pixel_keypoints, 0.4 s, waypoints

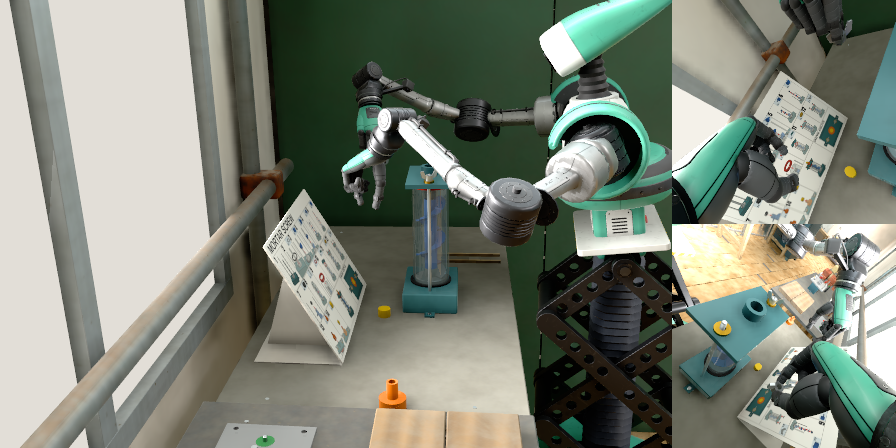R 110 -154 1889, 4 95 32, 8 31 -95, 2, tips 16 34 125, 17 58 126, 6 45 62, -10 43 56, -22 42 51. L 71 -50 1694, 5 95 32, 71 19 -68, 17, tips 15 -24 124, 15 -69 125, 7 -44 74, -10 -40 66, -21 -39 60. Base. Camera 795, -5 -95 -32

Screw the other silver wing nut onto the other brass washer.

R558275482559348480559350484t503519494i502484493m500500500r500500500l500500500 L529386500t500500500i500500500m500500500r500500500l500500500 B500500500
